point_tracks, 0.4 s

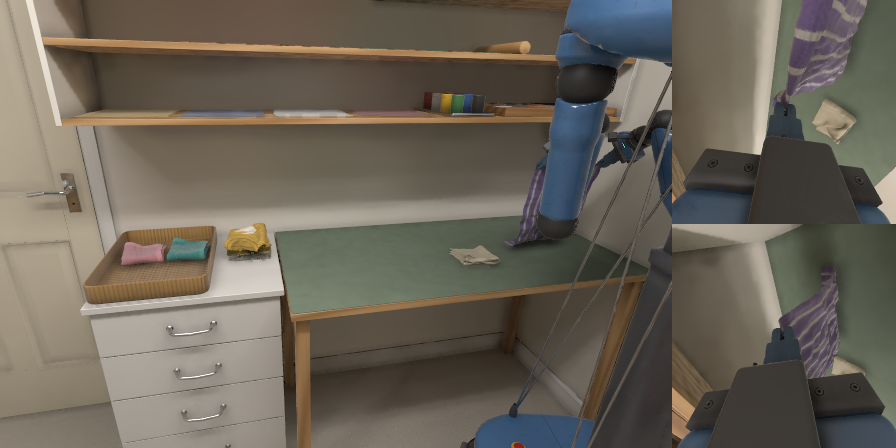R 941 -213 1333, -16 39 91, 12 92 -38, 3. L 700 -200 1288, -16 39 91, 12 92 -38, 2. Base. Camera 620, 2 -93 -36
0: (632.7, 142.1, 1.225)
1: (601.9, 159.4, 1.338)
2: (604.4, 164.9, 1.329)
10: (566.9, 143.3, 1.179)
11: (542.8, 166.8, 1.284)
12: (540.7, 161.2, 1.292)
base: (0.000, 0.000, 0.000)

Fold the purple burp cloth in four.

0: (633.4, 145.0, 1.223)
1: (602.8, 162.8, 1.336)
2: (605.1, 167.6, 1.328)
10: (567.5, 146.2, 1.178)
11: (543.3, 169.6, 1.282)
12: (541.3, 164.5, 1.290)
